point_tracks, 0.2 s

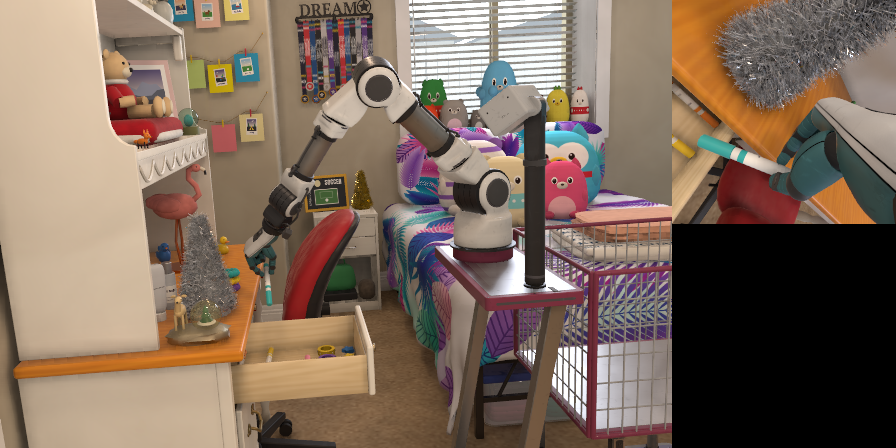R -195 132 1732, 21 78 59, -98 21 7, 4, tips 16 34 124, 16 60 125, 6 45 63, -10 42 56. Camera 672, -6 -98 -19
0: (252.5, 237.2, 1.661)
1: (269.0, 269.5, 1.731)
2: (260.8, 271.3, 1.732)
3: (0.016, 0.034, 0.124)
4: (0.016, 0.060, 0.125)
5: (0.006, 0.045, 0.063)
6: (-0.010, 0.042, 0.056)

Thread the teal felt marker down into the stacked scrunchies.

0: (247.3, 229.3, 1.658)
1: (261.6, 258.2, 1.742)
2: (254.6, 259.2, 1.744)
3: (0.017, 0.045, 0.121)
4: (0.018, 0.049, 0.122)
